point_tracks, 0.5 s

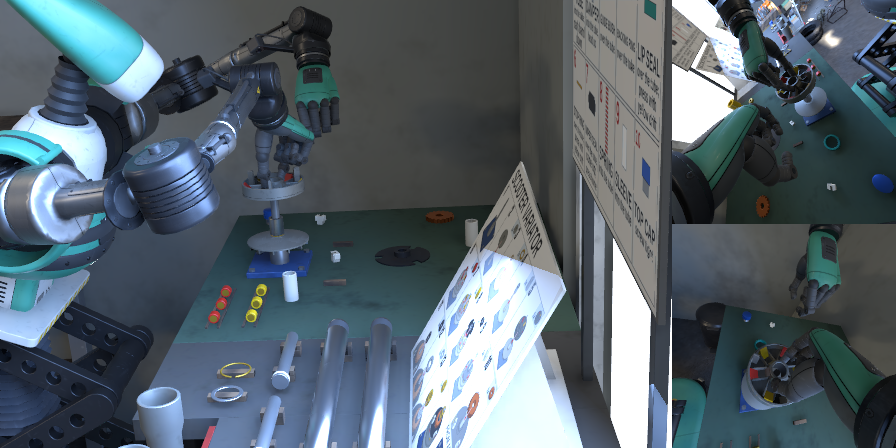R -102 -77 1713, -12 89 44, 51 -32 79, 17, tips 15 24 124, 15 67 125, 7 45 63, -10 43 56, -22 42 51. L -44 -141 1843, 8 94 32, -2 -32 95, 17, tips 17 -25 106, 17 -70 108, 7 -43 74, -10 -40 66, -21 -39 60. Base. Camera 626, -7 -94 -32
0: (279.9, 107.5, 1.660)
1: (266.8, 179.4, 1.699)
2: (279.3, 172.9, 1.728)
3: (0.015, 0.024, 0.124)
4: (0.015, 0.067, 0.125)
5: (0.007, 0.045, 0.063)
6: (-0.010, 0.043, 0.056)
7: (-0.022, 0.042, 0.051)
10: (303.9, 76.3, 1.804)
11: (310.0, 140.8, 1.861)
12: (309.8, 146.0, 1.826)
13: (0.017, -0.025, 0.106)
14: (0.017, -0.070, 0.108)
15: (0.007, -0.043, 0.074)
16: (-0.010, -0.040, 0.066)
17: (-0.021, -0.039, 0.060)
base: (0.000, 0.000, 0.000)

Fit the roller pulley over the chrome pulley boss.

0: (281.3, 123.8, 1.669)
1: (270.6, 193.6, 1.713)
2: (278.0, 189.7, 1.730)
3: (0.017, 0.047, 0.117)
4: (0.018, 0.046, 0.118)
6: (-0.010, 0.043, 0.055)
7: (-0.022, 0.042, 0.052)
10: (303.7, 76.3, 1.804)
11: (309.8, 140.7, 1.860)
12: (309.6, 146.0, 1.826)
13: (0.018, -0.025, 0.107)
14: (0.017, -0.069, 0.108)
17: (-0.021, -0.039, 0.059)
